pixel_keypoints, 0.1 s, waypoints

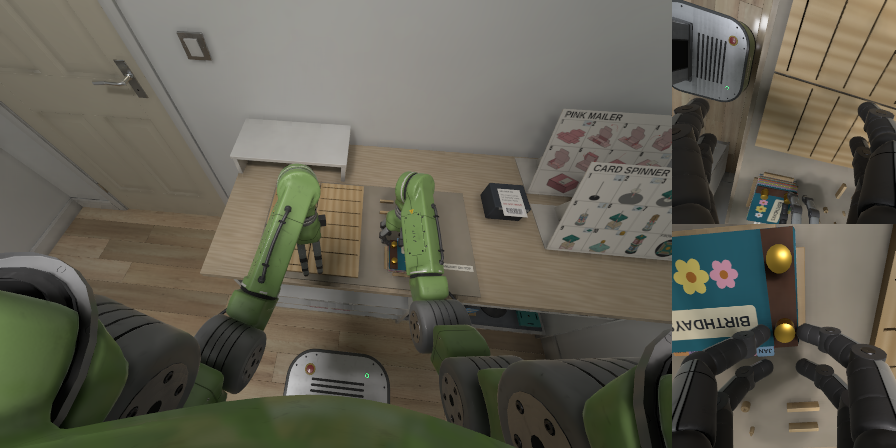R 190 46 853, 0 52 86, -99 -13 8, 23, tips 18 -19 147, 18 19 146, -18 19 146, -18 -19 146. L -72 59 726, 0 51 86, -16 -85 51, 126, tips 18 74 147, 18 -75 147, -18 -74 147, -18 74 147. Base. Camera 819, 0 -52 -86

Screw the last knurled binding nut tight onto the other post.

R563491499559518504550524493t500500500i500500500m500501500r500500500 L469497500470497500476568499t500500500i500500500m500500500r500500500 B499500500
